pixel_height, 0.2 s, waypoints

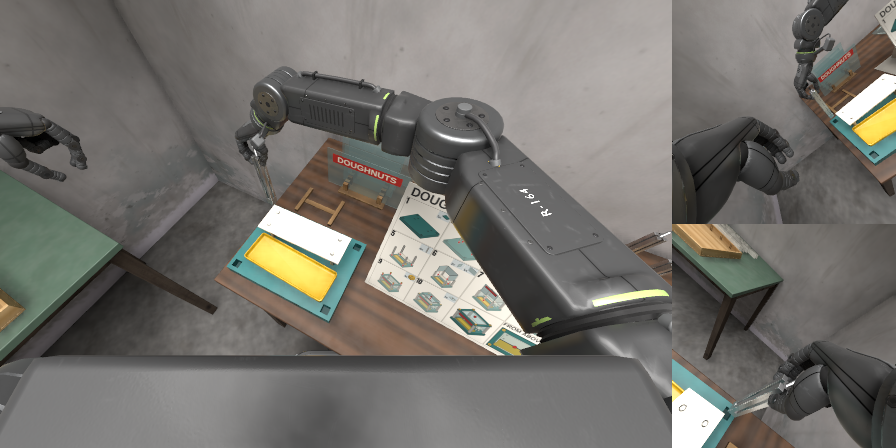R -185 429 441, 1 100 -3, -89 2 45, 14, tips 13 25 104, 20 52 105, 6 51 105, -8 36 47, -18 35 42. L -407 280 270, 0 100 0, -42 0 -91, 16, tips 12 -25 104, 20 -54 105, 5 -54 105, -8 -34 55, -18 -33 50. Base. Head 0 58. Camera 667, 0 85 52, 100 0 0

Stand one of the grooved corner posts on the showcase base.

R261172204500500500486t502520493i498489496m499491496r500499500l501499501 L066167387500500500501t500501500i499500500m500500500l500500500 B500500500
